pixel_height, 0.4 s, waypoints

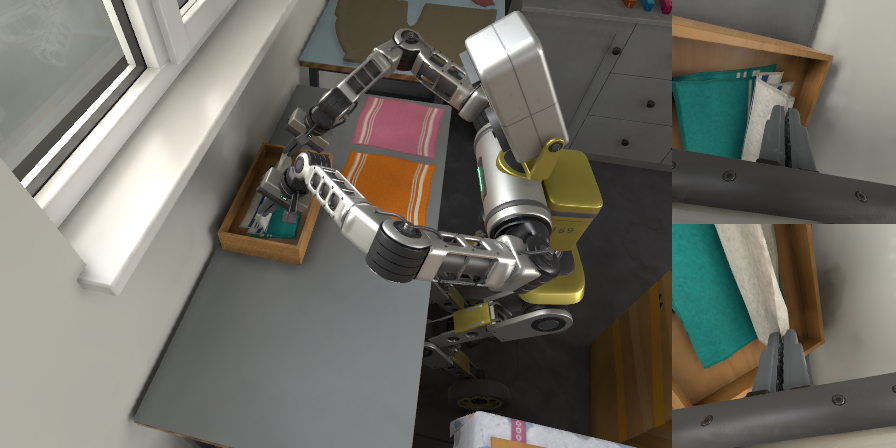R -126 810 892, -59 80 12, -78 -60 17, 3. L -171 810 684, -59 80 13, -78 -60 17, 2. Base. Camera 931, 0 78 62, 100 0 0

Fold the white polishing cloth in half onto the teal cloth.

R296156099499500495497 L273217099499500495498 B500500500
